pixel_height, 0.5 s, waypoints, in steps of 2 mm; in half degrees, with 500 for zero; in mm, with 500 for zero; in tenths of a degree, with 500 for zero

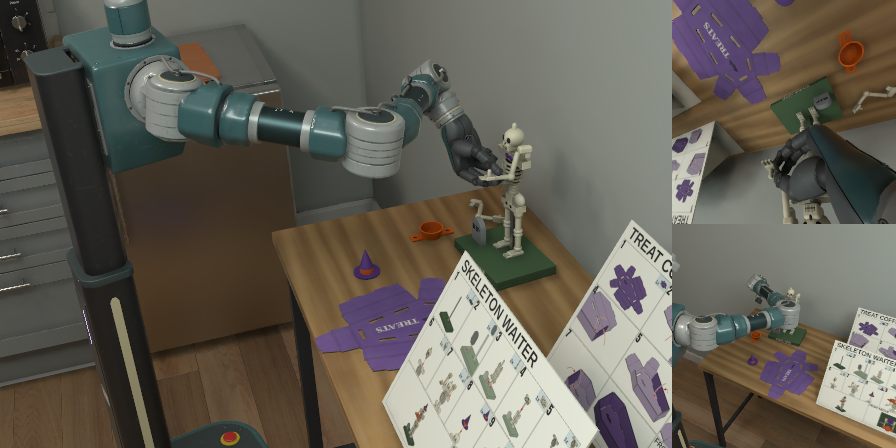R 225 869 1580, 66 16 -74, -4 98 18, 2, tips 14 37 124, 24 54 125, 6 53 125, -10 43 56, -22 42 51. Base. Camera 1903, -4 51 86, 100 8 0

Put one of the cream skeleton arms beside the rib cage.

R494176515513486497498t502507498i499495498m500497499r500500500l500500500 B500500500
